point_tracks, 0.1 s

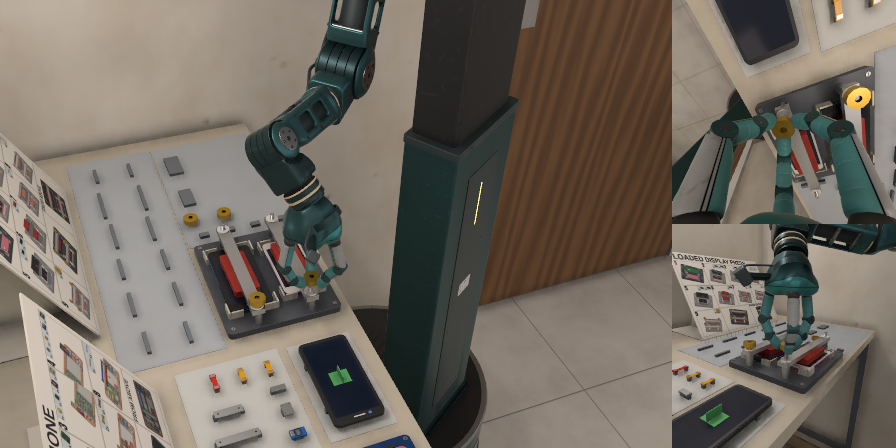R -41 85 1391, -3 77 63, -88 -32 35, 21, tips 0 -19 152, 16 9 152, -16 9 152. Base. Camera 1030, 3 -77 -63
0: (311.2, 218.3, 1.315)
1: (321.2, 279.2, 1.384)
2: (299.5, 270.6, 1.398)
3: (0.000, -0.019, 0.152)
4: (0.016, 0.009, 0.152)
5: (-0.016, 0.009, 0.152)
base: (0.000, 0.000, 0.000)

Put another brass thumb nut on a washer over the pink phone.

0: (310.6, 221.6, 1.318)
1: (316.7, 280.6, 1.390)
2: (302.8, 275.1, 1.399)
3: (0.000, -0.008, 0.147)
4: (0.007, 0.000, 0.147)
5: (-0.006, -0.001, 0.146)
